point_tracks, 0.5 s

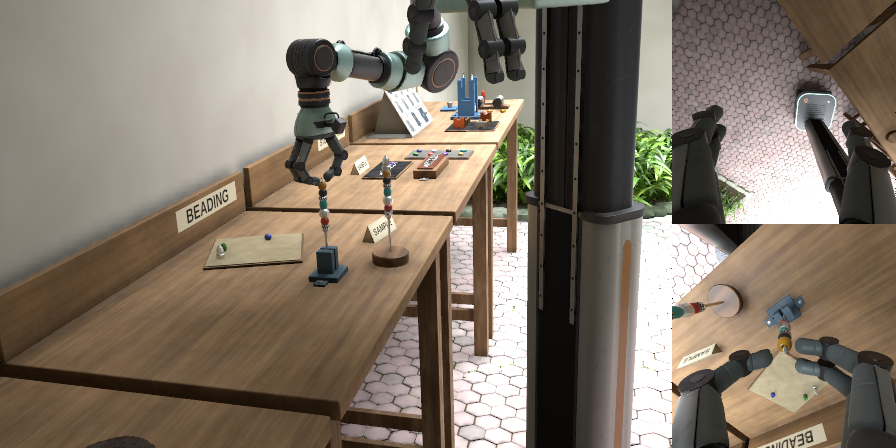R -30 -78 1385, 6 96 28, -75 23 -61, 21, tips 0 -20 130, 12 19 130, -12 19 130. L 113 -154 688, 7 96 28, -44 -23 87, 126, tips 0 75 145, 12 -74 147, -12 -74 147. Base. Camera 501, -7 -96 -28
0: (314.7, 119.5, 1.351)
1: (327.4, 179.9, 1.398)
2: (310.8, 184.2, 1.372)
3: (0.000, -0.020, 0.130)
4: (0.012, 0.019, 0.130)
5: (-0.012, 0.019, 0.130)
10: (451.1, -74.5, 0.654)
11: (412.9, 58.7, 0.752)
12: (503.1, 63.5, 0.625)
13: (0.000, 0.075, 0.145)
14: (0.012, -0.074, 0.147)
15: (-0.012, -0.074, 0.147)
base: (0.000, 0.000, 0.000)

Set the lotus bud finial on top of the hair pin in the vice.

0: (276.3, 131.1, 1.420)
1: (288.0, 187.9, 1.471)
2: (275.1, 192.8, 1.438)
10: (449.6, -74.7, 0.655)
11: (411.8, 58.4, 0.753)
12: (501.6, 63.0, 0.626)
